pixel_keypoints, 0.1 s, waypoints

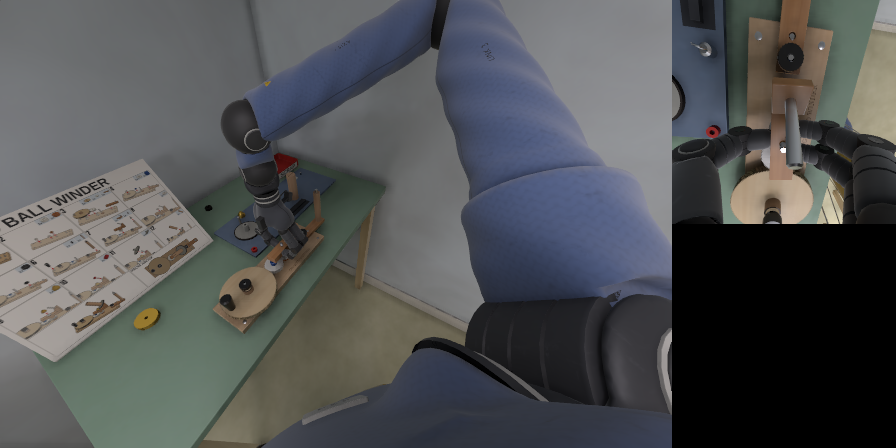R -155 74 661, 5 74 67, 88 29 -37, 22, tips 0 -24 158, 15 21 159, -15 21 159. Base. Camera 577, 0 -71 -70

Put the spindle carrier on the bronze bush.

R438490500442533498452538503t500499500i500501500m500501500
